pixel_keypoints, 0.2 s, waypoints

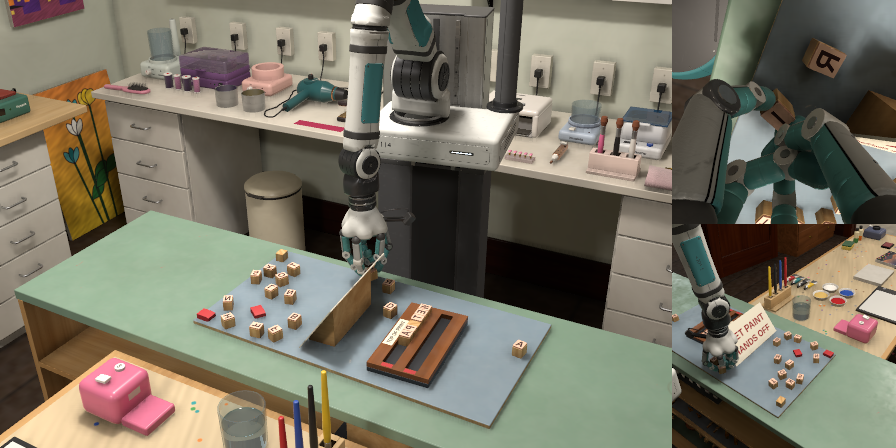R 70 100 1717, 8 92 38, -87 25 -43, 18, tips 0 -26 148, -14 4 119, 6 10 148, -7 11 148, 20 7 92. Base. Camera 927, -4 -89 -46

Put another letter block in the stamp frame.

R527466488535540487526544491t500506498i497501496m497494497r503496498l500500501 B500500500
